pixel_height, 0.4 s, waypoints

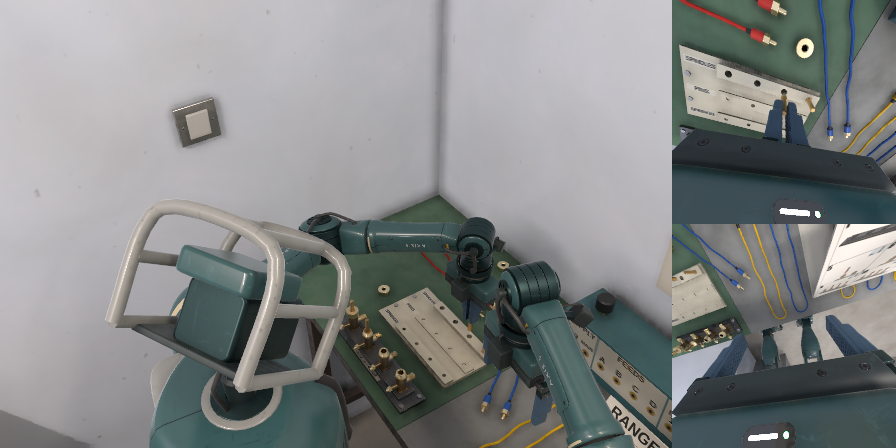R 200 829 594, 0 100 0, 39 0 -92, 110. L 193 1010 898, 0 100 0, 57 0 -82, 6. Base. Camera 1096, -5 64 77, 100 8 0

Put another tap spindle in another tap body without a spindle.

R513384267 L444311122500500500494
